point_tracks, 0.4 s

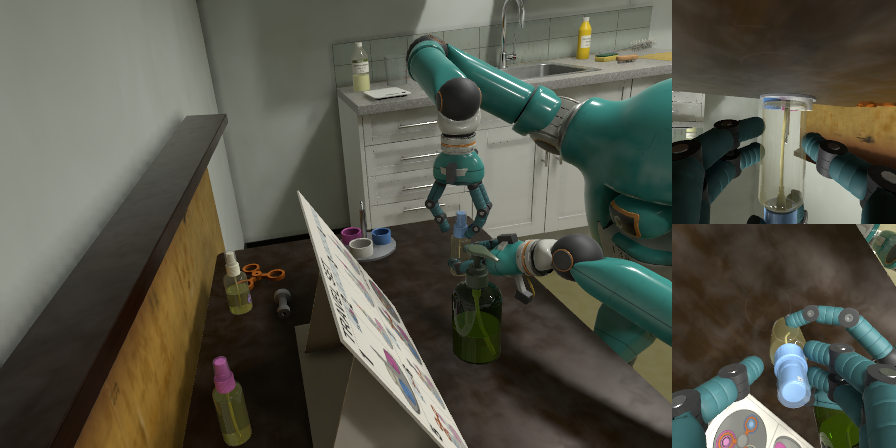R 228 4 915, 10 91 41, 86 13 -50, 32, tips 0 -25 146, 12 23 147, -12 24 147. L 243 66 935, -50 7 86, -82 30 -50, 28, tips 0 23 144, 12 -23 146, -12 -23 146. Base. Camera 527, -11 -91 -39
0: (457.2, 163.7, 0.867)
1: (443.6, 223.4, 0.928)
2: (470.6, 227.0, 0.902)
3: (0.000, -0.025, 0.146)
4: (0.012, 0.023, 0.147)
5: (-0.012, 0.024, 0.147)
10: (513.2, 257.1, 0.831)
11: (453.2, 261.8, 0.923)
12: (470.6, 253.3, 0.947)
13: (0.000, 0.023, 0.144)
14: (0.012, -0.023, 0.146)
15: (-0.012, -0.023, 0.146)
base: (0.000, 0.000, 0.000)

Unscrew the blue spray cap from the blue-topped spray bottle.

0: (460.3, 163.6, 0.865)
1: (448.9, 223.5, 0.924)
2: (468.9, 226.5, 0.906)
3: (0.000, -0.019, 0.146)
4: (0.012, 0.018, 0.147)
5: (-0.012, 0.016, 0.147)
10: (513.2, 257.1, 0.831)
11: (455.9, 260.5, 0.927)
12: (468.0, 254.6, 0.943)
13: (0.000, -0.007, 0.130)
14: (0.012, 0.003, 0.136)
15: (-0.012, 0.004, 0.135)
